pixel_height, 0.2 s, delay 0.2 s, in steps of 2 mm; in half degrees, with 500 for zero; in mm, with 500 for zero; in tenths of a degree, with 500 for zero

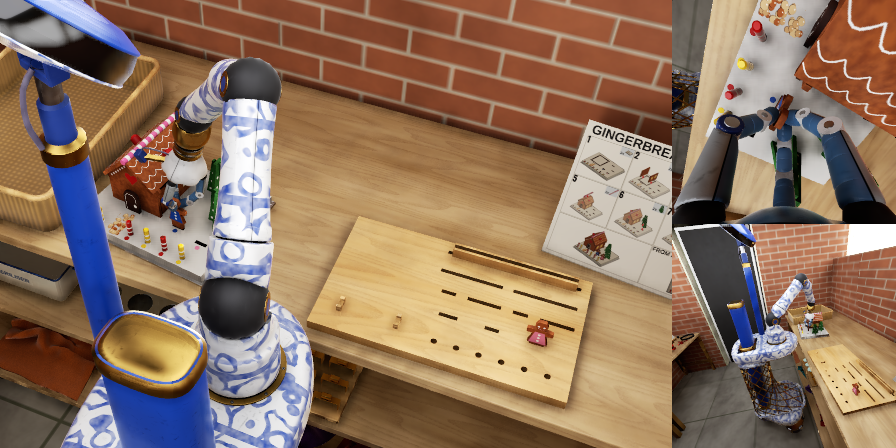R -292 1317 1331, -22 97 3, 48 8 87, 4, tips 0 -15 147, 7 4 145, -6 4 145. Base. Camera 2216, 2 72 70, 100 -3 0

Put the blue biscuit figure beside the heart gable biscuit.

R177202447500500500496t500514493i495492496m506489494 B500500500
